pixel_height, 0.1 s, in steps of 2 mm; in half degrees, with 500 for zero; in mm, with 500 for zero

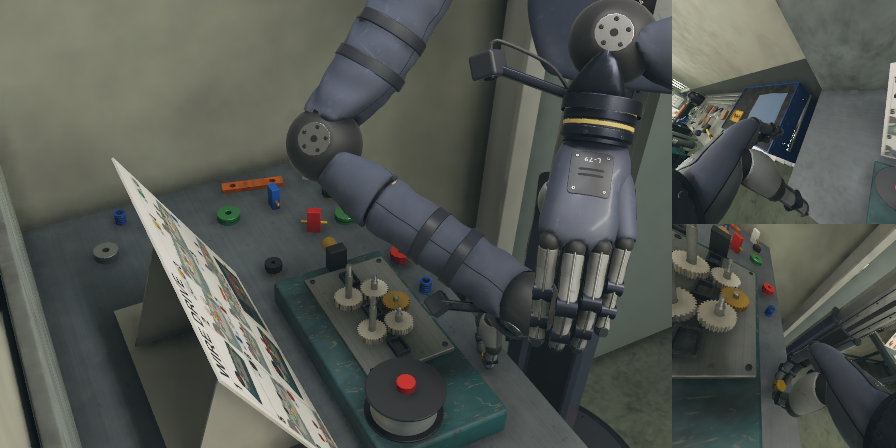R 215 842 777, 0 100 0, 8 0 100, 12, tips 15 32 124, 23 59 125, 6 59 125, -10 40 65, -22 39 59. L 194 501 539, 0 100 0, 26 0 97, 96, tips 15 12 123, 21 -106 124, 4 -106 125, -13 -107 122, -28 -104 102. Camera 1739, 0 62 78, 100 0 0

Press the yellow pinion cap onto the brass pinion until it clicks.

R488352449500500500488t501506498i500499499m500497499r500500497l501500498 L548288619
